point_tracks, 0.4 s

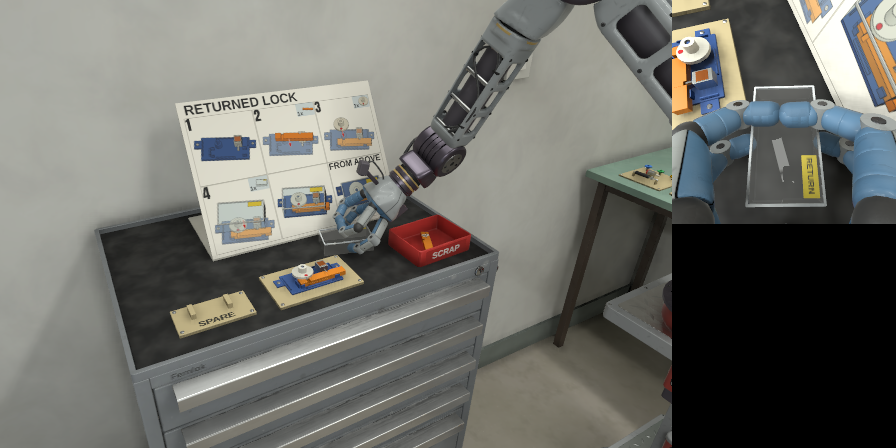R 8 22 995, -75 65 15, -23 -46 86, 0, tips 18 -10 123, 18 5 121, -18 34 136, -18 -33 135. Base. Camera 525, 1 -88 -48
0: (385.4, 194.5, 0.978)
1: (340.1, 236.9, 0.987)
2: (337.6, 232.0, 1.004)
3: (0.018, -0.010, 0.123)
4: (0.018, 0.005, 0.121)
5: (-0.018, 0.034, 0.136)
6: (-0.018, -0.033, 0.135)
base: (0.000, 0.000, 0.000)

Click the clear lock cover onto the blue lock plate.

0: (385.5, 192.9, 0.976)
1: (342.1, 239.5, 0.971)
2: (335.7, 226.5, 1.016)
3: (0.018, -0.024, 0.130)
4: (0.018, 0.025, 0.131)
5: (-0.018, 0.021, 0.127)
6: (-0.018, -0.021, 0.128)
